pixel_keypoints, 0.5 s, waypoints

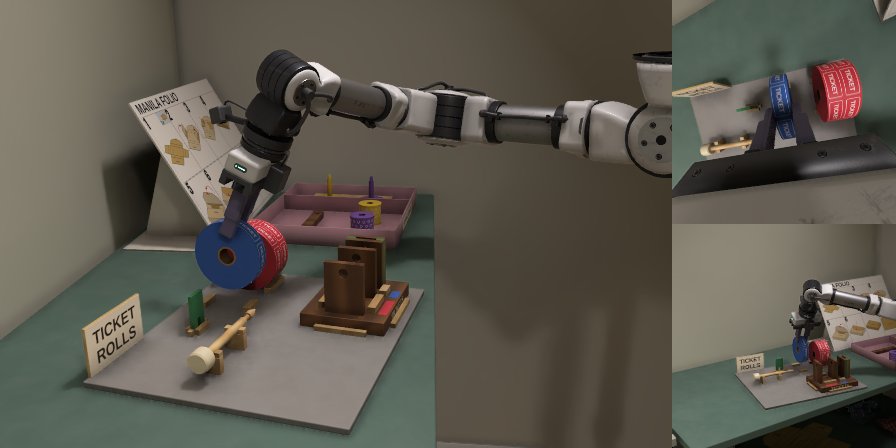R -146 1 984, -37 84 40, 32 -28 90, 23. Camera 429, -2 -95 -30

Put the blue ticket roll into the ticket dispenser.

R501303477466425479476416476
